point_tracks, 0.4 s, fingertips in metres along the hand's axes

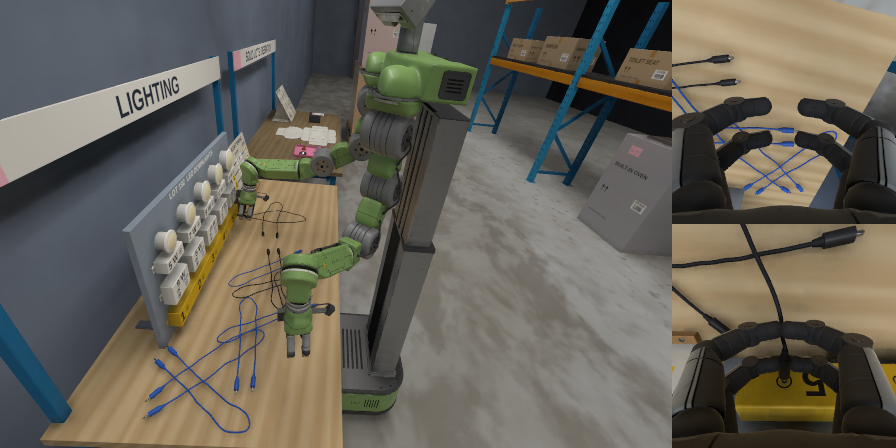R -416 -29 1458, -24 82 52, 5 55 -84, 0, tips 19 -8 132, 18 4 132, -18 11 129, -18 -11 130. L -104 316 826, -10 84 54, 17 55 -82, 22, tips 18 19 130, 18 -19 131, -18 -19 131, -18 19 131. Base. Camera 1636, 10 -84 -54
0: (247.6, 194.1, 1.395)
1: (245.6, 215.5, 1.466)
2: (244.8, 217.8, 1.449)
3 thumb: (0.019, -0.008, 0.132)
4 index: (0.018, 0.004, 0.132)
5 middle: (-0.018, 0.011, 0.129)
6 ring: (-0.018, -0.011, 0.130)
10: (297.0, 312.1, 0.761)
11: (296.1, 350.4, 0.809)
12: (294.9, 336.6, 0.843)
13 thumb: (0.018, 0.019, 0.130)
14 index: (0.018, -0.019, 0.131)
15 middle: (-0.018, -0.019, 0.131)
16 ring: (-0.018, 0.019, 0.131)
base: (0.000, 0.000, 0.000)

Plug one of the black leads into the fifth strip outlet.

0: (246.2, 194.1, 1.394)
1: (244.3, 215.5, 1.465)
2: (243.5, 217.8, 1.448)
3 thumb: (0.019, 0.009, 0.118)
4 index: (0.018, -0.020, 0.111)
5 middle: (-0.018, -0.010, 0.115)
6 ring: (-0.018, 0.011, 0.114)
10: (296.9, 312.2, 0.761)
11: (296.1, 350.5, 0.808)
12: (294.9, 336.6, 0.843)
14 index: (0.018, -0.020, 0.131)
15 middle: (-0.018, -0.020, 0.131)
